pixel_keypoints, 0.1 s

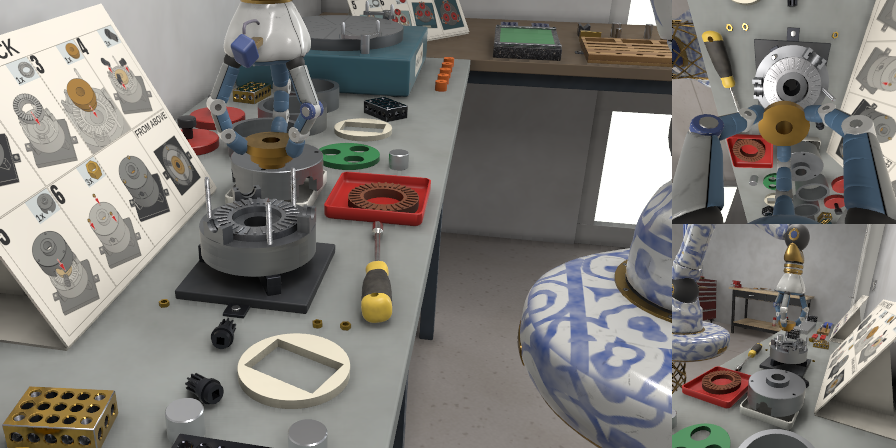R -72 -94 823, -1 91 42, -78 -27 57, 51, tips 0 -33 146, 28 17 146, -30 17 146. Base. Camera 426, 0 -91 -42

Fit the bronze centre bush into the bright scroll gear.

R417248495436421496407401494t500522491i475485488m526485488 B500500500
